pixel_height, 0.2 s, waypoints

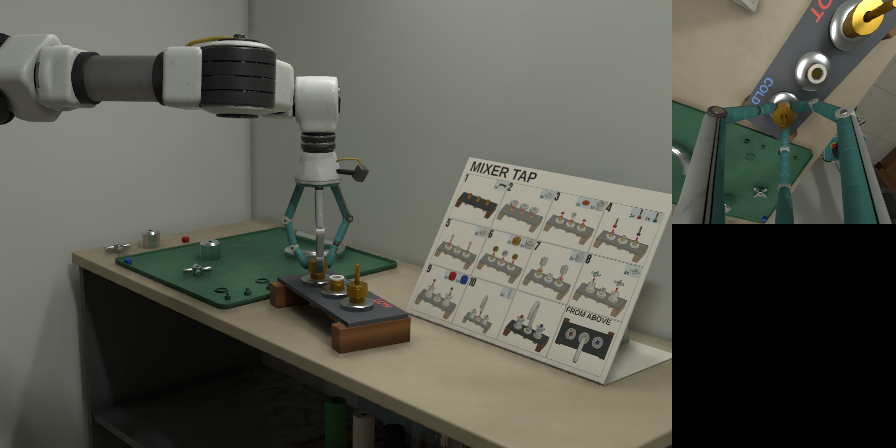R -29 486 1708, 0 100 0, -83 0 -56, 27, tips 0 -20 198, 17 9 199, -17 12 199. Base. Camera 571, 0 24 97, 100 -1 0

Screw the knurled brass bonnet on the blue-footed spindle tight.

R317262086500575500485t500525491i467483485m530479486 B500500500
